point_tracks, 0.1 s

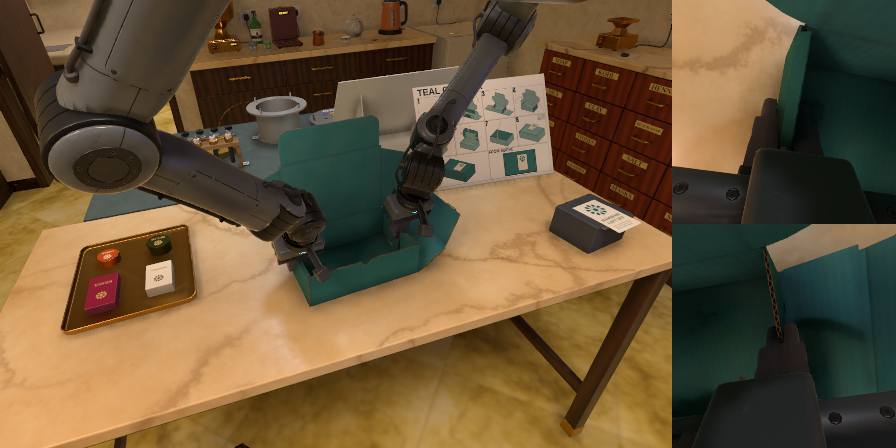R 144 15 937, -11 56 82, 92 -26 30, 2. L -89 84 879, -15 46 87, 92 -26 29, 14. Base. Camera 1402, -4 -82 -57
0: (409.8, 198.3, 0.839)
1: (392.1, 230.8, 0.934)
2: (400.4, 228.3, 0.941)
10: (297.8, 237.6, 0.774)
11: (301.7, 259.0, 0.884)
12: (286.8, 263.4, 0.874)
base: (0.000, 0.000, 0.000)

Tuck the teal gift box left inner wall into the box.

0: (409.8, 199.6, 0.840)
1: (392.7, 232.1, 0.935)
2: (400.1, 229.8, 0.941)
10: (297.7, 241.1, 0.782)
11: (299.7, 262.0, 0.891)
12: (287.7, 265.6, 0.883)
